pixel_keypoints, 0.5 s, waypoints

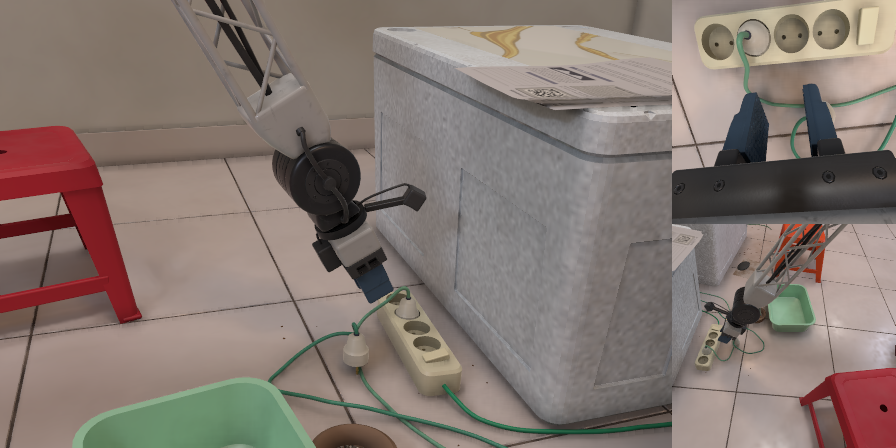R 50 80 917, 40 78 48, 30 38 -87, 33. Camera 548, 2 -92 -39

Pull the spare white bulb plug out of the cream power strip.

R514504549564559544578583546
